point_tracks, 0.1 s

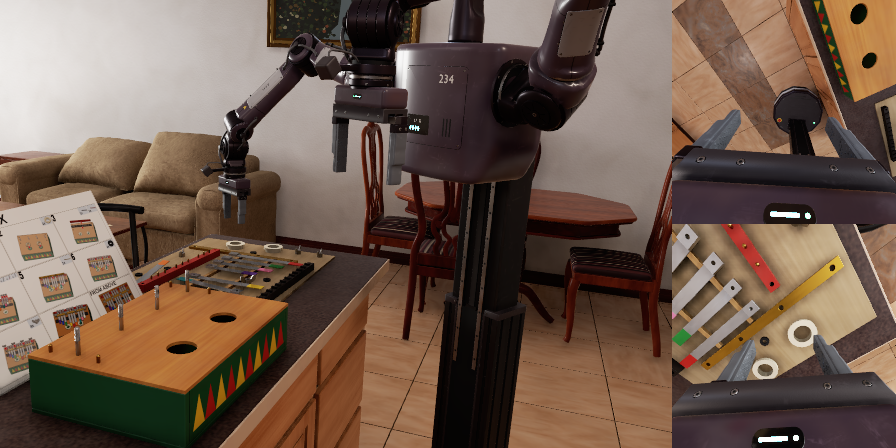R -304 -21 1844, -4 97 23, -63 -21 75, 74. L 44 -80 912, -5 97 24, -63 -21 75, 110. Base. Camera 548, 5 -97 -24
0: (233.4, 176.3, 1.816)
1: (241.4, 219.2, 1.808)
2: (225.5, 212.9, 1.879)
10: (369.5, 86.1, 0.884)
11: (336.9, 162.8, 0.961)
12: (395.3, 175.9, 0.864)
base: (0.000, 0.000, 0.000)

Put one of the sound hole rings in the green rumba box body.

0: (234.5, 184.1, 1.856)
1: (242.1, 226.1, 1.849)
2: (226.6, 219.6, 1.919)
10: (369.6, 86.1, 0.884)
11: (336.9, 162.8, 0.961)
12: (395.2, 175.9, 0.864)
